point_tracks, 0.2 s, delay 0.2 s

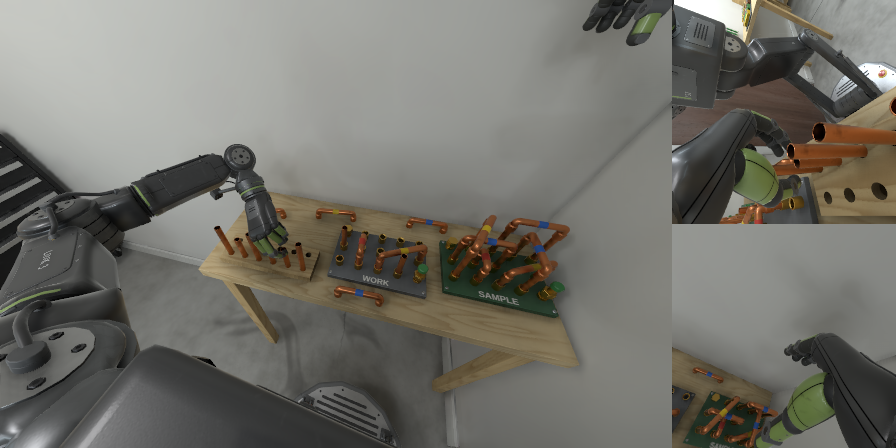R 341 -242 272, 0 68 73, 36 -69 63, 96, tips 15 -12 123, 21 106 124, 4 106 125, -13 107 122, -28 104 102. L -137 54 571, 50 60 62, -2 -71 70, 31, tips 15 -24 124, 24 -69 125, 6 -69 125, -10 -40 66, -21 -40 60. Base. Camera 559, 0 -68 -74
0: (750.3, -171.2, 0.184)
1: (640.4, 30.2, 0.235)
2: (597.5, 18.5, 0.309)
3: (0.015, -0.012, 0.123)
4: (0.021, 0.106, 0.124)
5: (0.004, 0.106, 0.125)
6: (-0.013, 0.107, 0.122)
7: (-0.028, 0.104, 0.102)
10: (245.9, 215.1, 0.496)
11: (282.6, 236.9, 0.588)
12: (279.6, 252.4, 0.553)
13: (0.015, -0.024, 0.124)
14: (0.024, -0.069, 0.125)
15: (0.006, -0.069, 0.125)
16: (-0.010, -0.040, 0.066)
17: (-0.021, -0.040, 0.060)
base: (0.000, 0.000, 0.000)

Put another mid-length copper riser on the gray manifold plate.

0: (750.0, -171.0, 0.184)
1: (640.2, 30.3, 0.235)
2: (597.4, 18.5, 0.309)
10: (248.8, 222.9, 0.512)
11: (283.9, 244.2, 0.601)
12: (281.5, 256.6, 0.573)
13: (0.015, -0.029, 0.124)
14: (0.024, -0.064, 0.125)
15: (0.006, -0.064, 0.125)
17: (-0.021, -0.040, 0.059)
